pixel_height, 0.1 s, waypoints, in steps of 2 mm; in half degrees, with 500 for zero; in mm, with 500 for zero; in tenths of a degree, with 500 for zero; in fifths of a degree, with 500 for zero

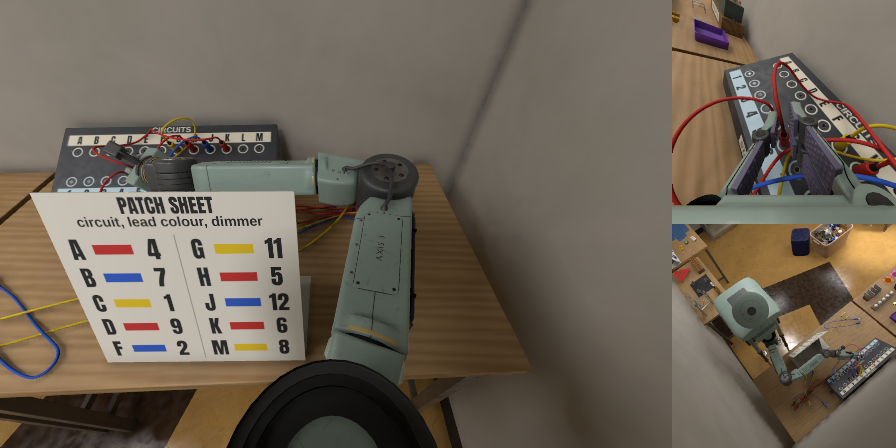R -467 349 506, -78 29 56, 41 -45 80, 13. Base. Head -2 47. Camera 1313, 0 73 68, 100 0 0

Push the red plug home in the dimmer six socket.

R135166482499501500497 B499500500 E502500
